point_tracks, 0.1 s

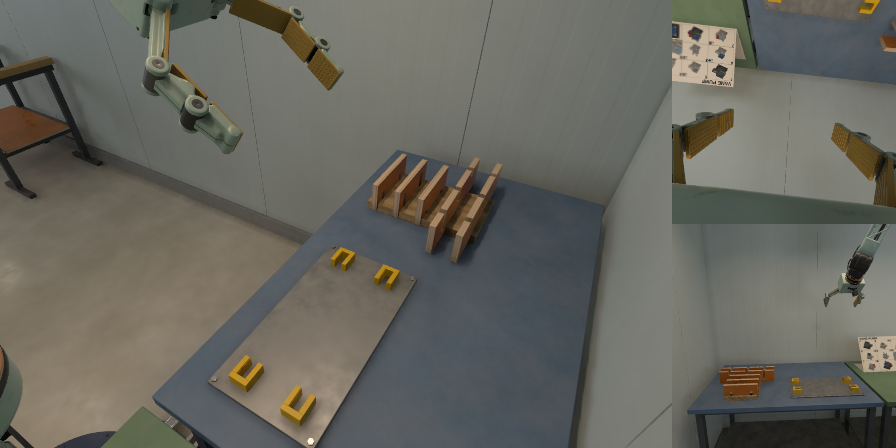R -49 -130 457, 68 73 6, 54 -56 63, 176. Base. Camera 743, -1 -78 -63
0: (218.0, 28.4, 0.449)
1: (231.8, 145.9, 0.394)
2: (337.5, 80.0, 0.519)
base: (0.000, 0.000, 0.000)

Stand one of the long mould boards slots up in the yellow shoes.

0: (227.4, 44.4, 0.464)
1: (238.0, 165.8, 0.420)
2: (341.5, 93.5, 0.536)
